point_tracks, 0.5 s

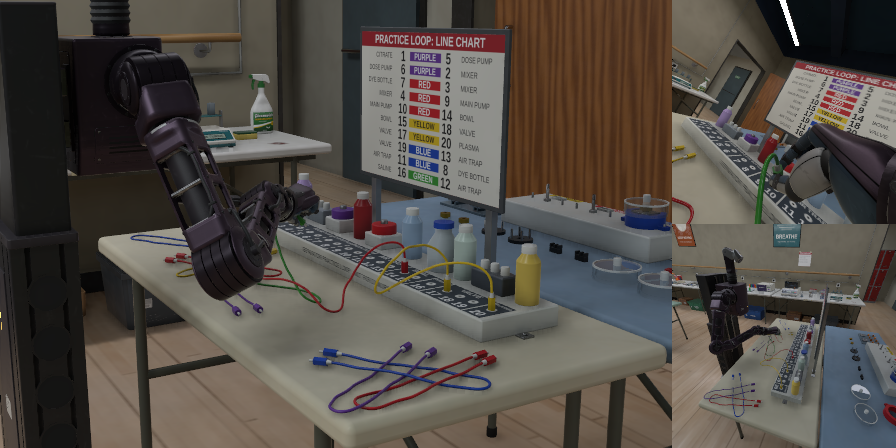R -73 -12 1782, 11 58 81, 48 -74 46, 0, tips 13 30 104, 14 49 105, 5 38 52, -9 36 47, -18 35 43. Base. Camera 526, 0 -97 -22
0: (288.6, 179.4, 1.685)
1: (295.3, 220.9, 1.777)
2: (300.6, 213.2, 1.787)
3: (0.013, 0.030, 0.104)
4: (0.014, 0.049, 0.105)
5: (0.005, 0.038, 0.052)
6: (-0.009, 0.036, 0.047)
7: (-0.018, 0.035, 0.043)
base: (0.000, 0.000, 0.000)

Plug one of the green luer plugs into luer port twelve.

0: (337.7, 189.0, 1.689)
1: (339.1, 228.7, 1.784)
2: (348.6, 224.6, 1.787)
3: (0.017, 0.049, 0.096)
4: (0.017, 0.031, 0.097)
5: (0.005, 0.037, 0.053)
7: (-0.018, 0.034, 0.043)
